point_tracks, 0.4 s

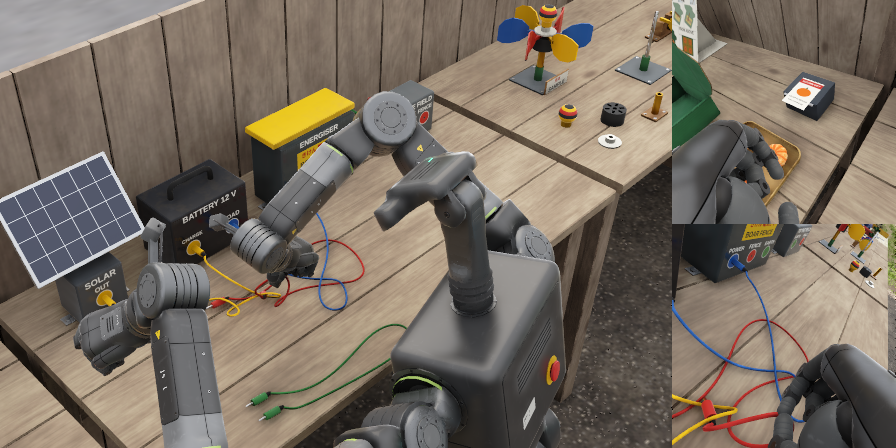R -94 102 1694, -8 68 73, 57 -57 59, 0, tips 18 39 105, 20 49 107, 7 45 62, -10 43 56, -22 42 51. L -306 173 1300, 0 44 90, 98 -17 9, 12, tips 17 -28 106, 17 -66 108, 6 -43 74, -10 -40 66, -21 -39 59. Base. Camera 1236, 0 -78 -63
0: (286.9, 234.7, 1.607)
1: (280.9, 281.4, 1.688)
2: (287.4, 274.9, 1.700)
3: (0.018, 0.039, 0.105)
4: (0.020, 0.049, 0.107)
5: (0.007, 0.045, 0.062)
6: (-0.010, 0.043, 0.056)
7: (-0.022, 0.042, 0.051)
10: (100.4, 315.0, 1.192)
11: (130.8, 342.3, 1.301)
12: (108.6, 346.4, 1.299)
13: (0.017, -0.028, 0.106)
14: (0.017, -0.066, 0.108)
15: (0.006, -0.043, 0.074)
16: (-0.010, -0.040, 0.066)
17: (-0.021, -0.039, 0.059)
base: (0.000, 0.000, 0.000)

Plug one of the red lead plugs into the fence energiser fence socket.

0: (280.5, 263.7, 1.600)
1: (270.6, 307.5, 1.682)
2: (276.3, 300.4, 1.695)
3: (0.019, 0.047, 0.102)
4: (0.022, 0.039, 0.101)
5: (0.007, 0.045, 0.063)
6: (-0.011, 0.044, 0.055)
7: (-0.021, 0.041, 0.051)
10: (100.0, 315.5, 1.192)
11: (130.6, 342.7, 1.301)
12: (108.0, 346.9, 1.298)
13: (0.018, -0.027, 0.107)
15: (0.006, -0.043, 0.073)
